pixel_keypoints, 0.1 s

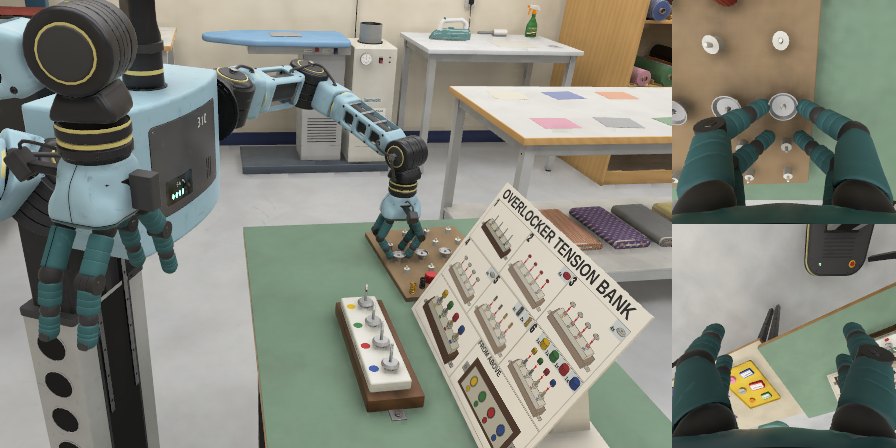R -205 61 566, -5 90 44, 28 -41 87, 112, tips 19 -66 131, 19 66 131, -19 66 131, -19 -66 131. L 133 54 1344, -5 90 43, -98 4 -19, 25, tips 18 19 131, 19 -21 131, -19 -17 130, -19 18 130. Base. Camera 660, 5 -90 -44

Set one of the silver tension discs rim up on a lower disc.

R264416500233656500317549500 L565454497553530498566529496t500498499i500502499m500500500r500500500 B500500500
